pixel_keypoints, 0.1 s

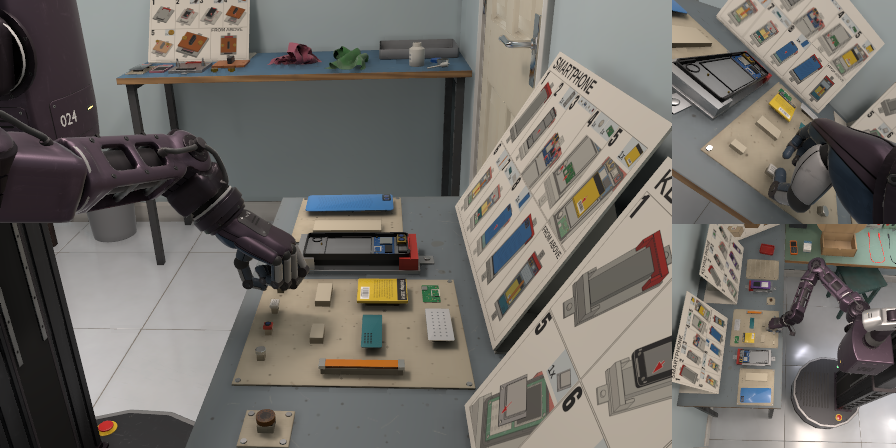R -78 86 794, 5 91 41, 99 0 -11, 6, tips 14 25 90, 15 53 91, 5 36 63, -8 34 56, -18 33 51. Base. Camera 1234, -4 -91 -41

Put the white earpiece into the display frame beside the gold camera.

R429477502429606501446606502t500500500i500500500m500500500r500500500l500500500 B500500500
